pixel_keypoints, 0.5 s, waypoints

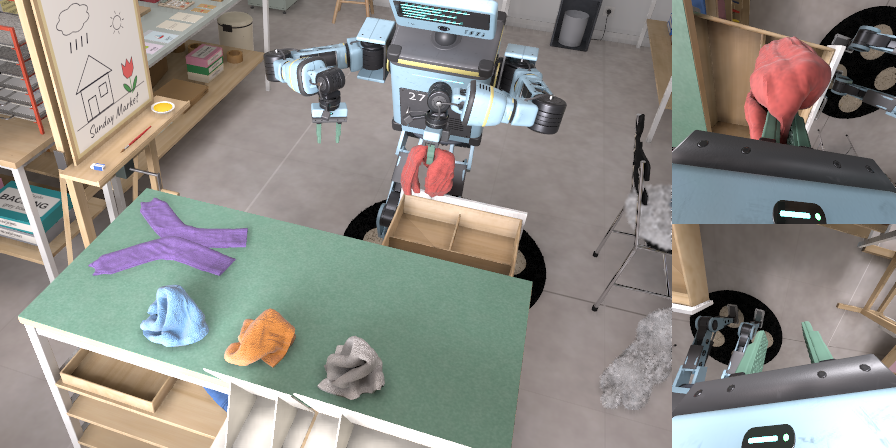R -25 -280 2054, -4 77 63, -99 4 -11, 49. L 291 -199 1918, -3 79 62, 33 -57 75, 10. Base. Camera 2019, 4 -78 -63

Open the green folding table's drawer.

R493323500 L598350500594399498592404502 B501484500
